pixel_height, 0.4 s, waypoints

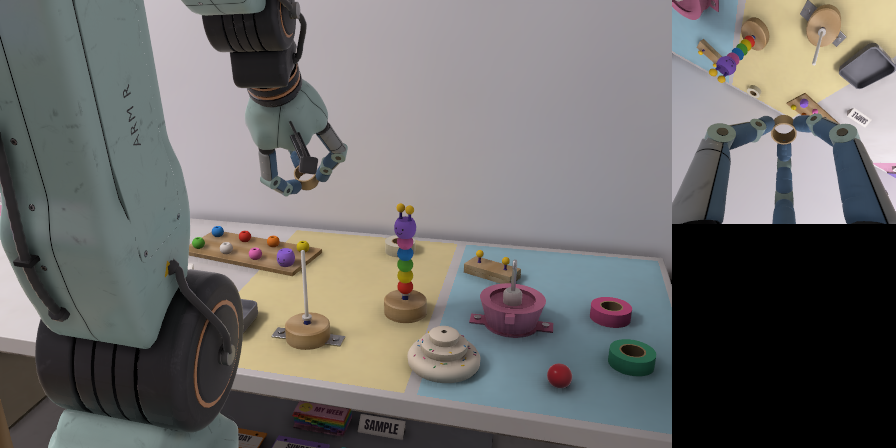R -50 252 809, 14 82 56, -97 0 24, 25, tips 0 -21 146, 18 10 146, -17 10 146. Base. Camera 475, -1 37 93, 100 4 0

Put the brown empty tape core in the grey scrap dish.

R246197189475469501485t500510496i488493494m513492494
